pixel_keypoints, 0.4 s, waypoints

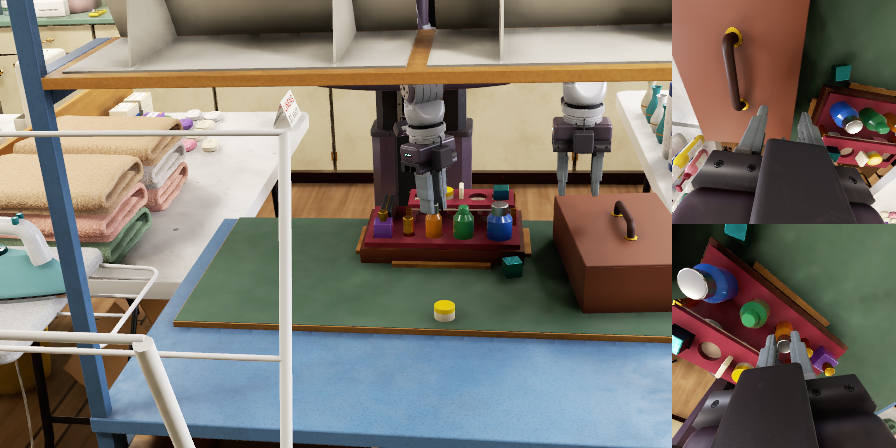R 179 -36 1628, 12 94 33, -78 30 -56, 20. L 425 -65 1551, 5 91 41, -98 -2 18, 45. Base. Camera 750, -6 -91 -40

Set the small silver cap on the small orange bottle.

R590376501606464503585476498 L743346501721443500758444500 B500500500
